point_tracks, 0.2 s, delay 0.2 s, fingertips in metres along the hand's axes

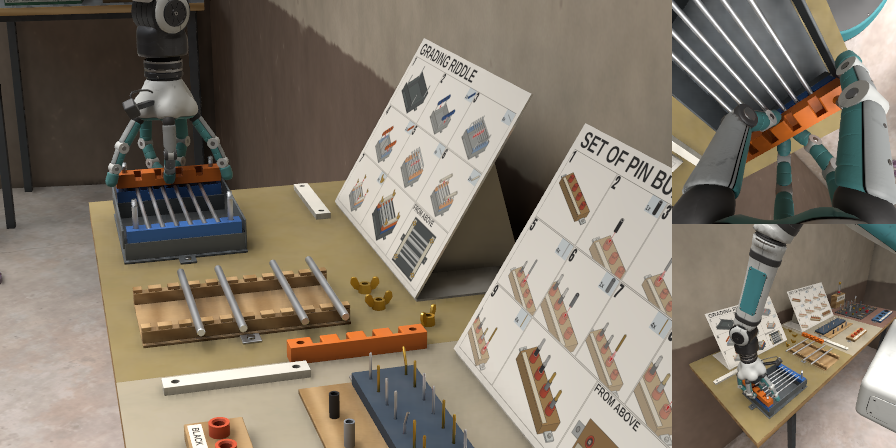R -267 -83 1779, 0 96 28, -24 -28 93, 21, tips 0 -19 147, 89 -29 146, 11 15 146, -11 15 145, -89 -29 145. Base. Camera 578, -1 -94 -33
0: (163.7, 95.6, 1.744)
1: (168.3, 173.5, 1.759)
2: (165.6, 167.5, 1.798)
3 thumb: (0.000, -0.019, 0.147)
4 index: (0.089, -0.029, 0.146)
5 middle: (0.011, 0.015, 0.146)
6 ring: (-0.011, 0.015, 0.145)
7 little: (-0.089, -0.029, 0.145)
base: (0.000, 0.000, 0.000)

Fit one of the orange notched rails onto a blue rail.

0: (164.3, 99.9, 1.747)
1: (169.1, 177.8, 1.762)
2: (166.3, 171.6, 1.800)
3 thumb: (0.000, -0.021, 0.147)
5 middle: (0.012, 0.014, 0.146)
7 little: (-0.090, -0.029, 0.145)
